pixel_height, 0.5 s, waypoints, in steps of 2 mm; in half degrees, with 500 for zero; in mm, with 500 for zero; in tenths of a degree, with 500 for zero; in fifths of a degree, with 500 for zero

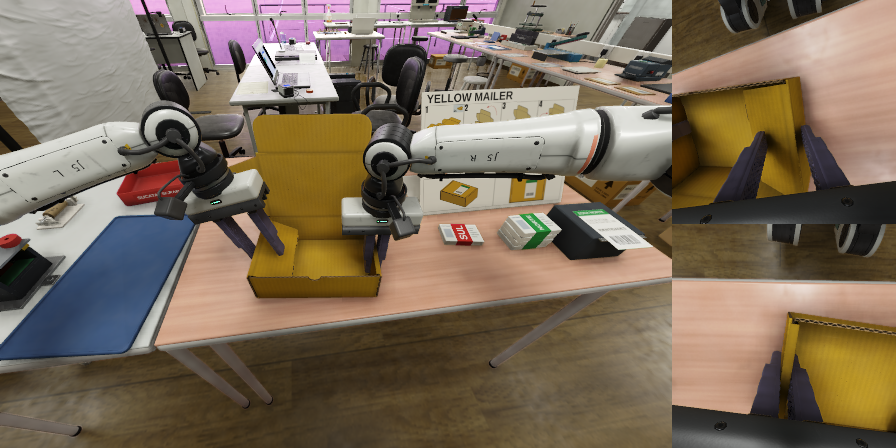R 77 417 307, 2 100 1, -100 2 -1, 9. L -140 378 314, 28 96 1, -96 28 -1, 45. Base. Head 0 44. Camera 1241, 0 70 72, 100 0 0

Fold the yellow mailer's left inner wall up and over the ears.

R371264412500500500492 L269261413499499532493 B500500500
